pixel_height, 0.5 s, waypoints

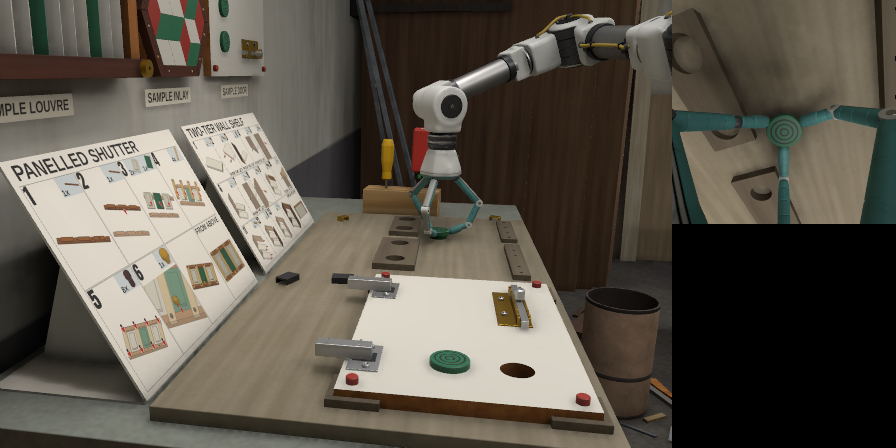R 219 354 1316, 0 100 0, 53 0 -85, 42, tips 0 -27 167, 24 14 167, -23 13 166. Base. Camera 360, 0 23 97, 100 -1 0

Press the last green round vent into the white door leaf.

R438223049500494500485t500503499i496498499m503498499 B500500500
